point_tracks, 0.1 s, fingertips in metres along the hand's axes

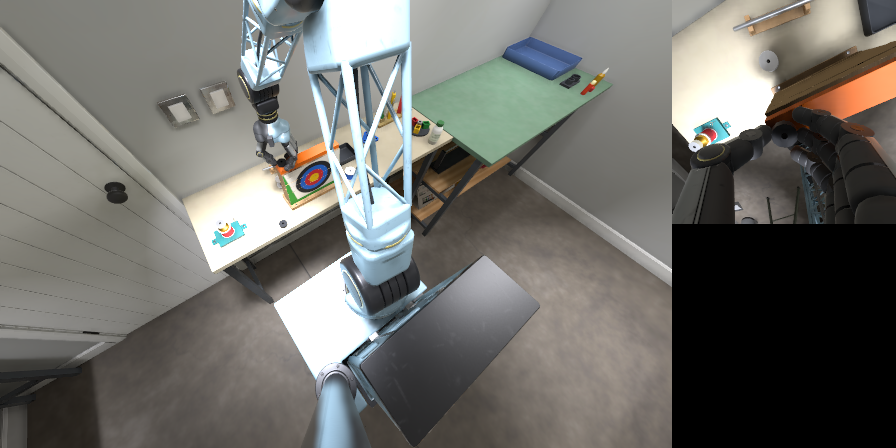R -204 -234 829, -1 49 87, 100 -8 5, 31, tips 0 -28 176, 30 19 177, 0 27 178, -30 21 177. Base. Camera 864, 0 -50 -87
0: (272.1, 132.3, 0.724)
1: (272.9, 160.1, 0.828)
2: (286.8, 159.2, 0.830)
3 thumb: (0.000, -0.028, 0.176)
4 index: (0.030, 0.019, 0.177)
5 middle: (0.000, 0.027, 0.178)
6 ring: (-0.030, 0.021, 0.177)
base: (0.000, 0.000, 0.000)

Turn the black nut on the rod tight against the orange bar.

0: (272.2, 132.3, 0.724)
1: (275.2, 158.8, 0.831)
2: (284.8, 160.5, 0.827)
5 middle: (0.000, 0.026, 0.178)
6 ring: (-0.030, 0.022, 0.178)
